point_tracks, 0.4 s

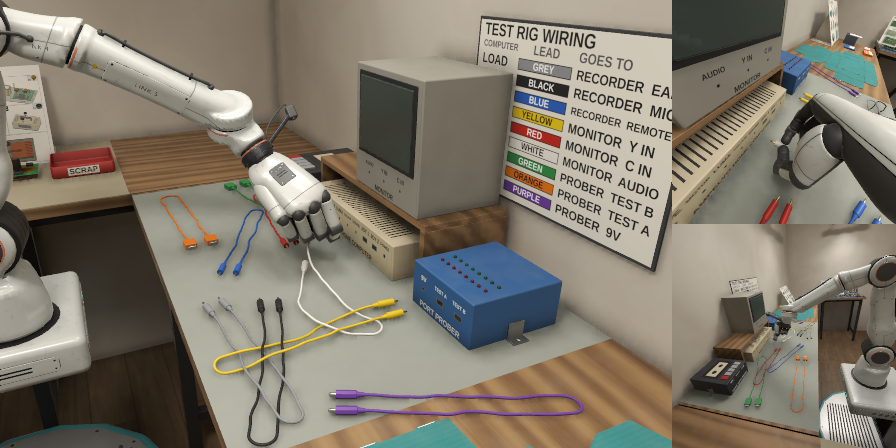R -22 26 1126, 32 74 60, 58 35 -74, 0, tips 25 54 154, 26 78 156, 9 64 89, -15 61 79, -31 59 72. Base. Camera 519, 0 -92 -40
0: (302.1, 188.9, 1.055)
1: (321.0, 234.5, 1.134)
2: (326.8, 238.2, 1.119)
3: (0.025, 0.054, 0.154)
4: (0.026, 0.078, 0.156)
5: (0.009, 0.064, 0.089)
6: (-0.015, 0.061, 0.079)
7: (-0.031, 0.059, 0.072)
base: (0.000, 0.000, 0.000)

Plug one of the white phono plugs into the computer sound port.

0: (309.5, 189.4, 1.074)
1: (332.1, 234.9, 1.147)
2: (336.4, 238.9, 1.131)
3: (0.028, 0.078, 0.139)
4: (0.031, 0.056, 0.142)
6: (-0.015, 0.062, 0.079)
